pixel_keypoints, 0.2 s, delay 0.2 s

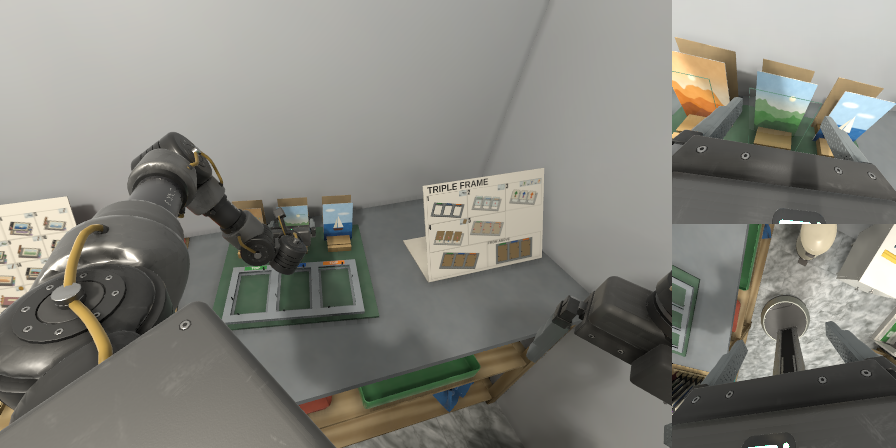R 274 169 297, 0 75 66, 74 44 -50, 110. L -136 0 891, -9 -36 93, 100 -6 7, 110. Head 42 41. Camera 732, 0 -75 -66

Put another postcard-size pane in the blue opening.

R855654499 L452523502475496501433499501
